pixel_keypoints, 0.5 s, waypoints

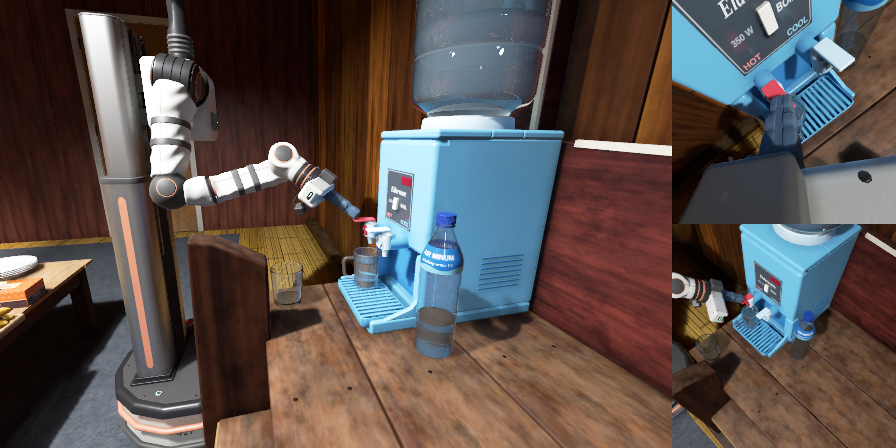R 42 -28 729, 80 60 0, -19 26 -95, 0. Camera 982, 1 -96 -27

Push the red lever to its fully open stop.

R459415472502458499498465444
